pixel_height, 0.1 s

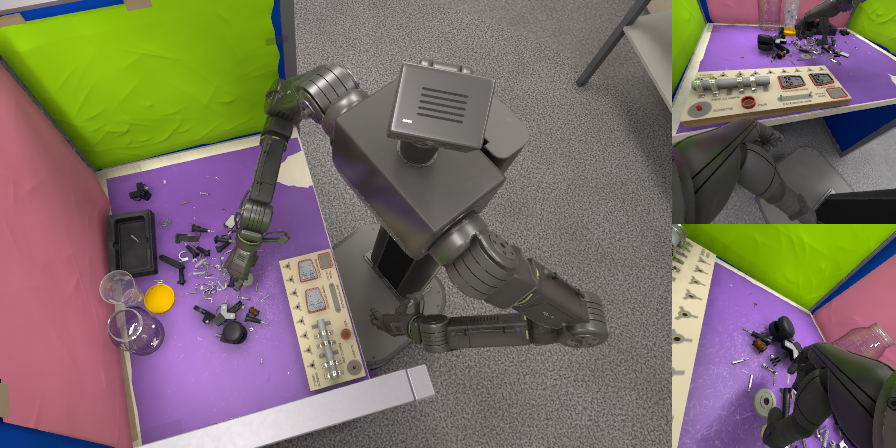R -177 1338 374, -3 100 -1, -44 -2 -90, 31, tips 13 9 91, 13 69 91, 5 36 62, -8 34 56, -18 32 50. L 191 1344 303, 8 73 68, 88 -38 30, 81, tips 13 10 103, 18 -89 104, 3 -90 105, -11 -90 102, -24 -88 86. Base. Camera 1385, 4 93 36, 100 -4 0

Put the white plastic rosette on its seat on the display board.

R245273046501506498501t500500500i499500500m500500500r500500499l500500500 B500500500
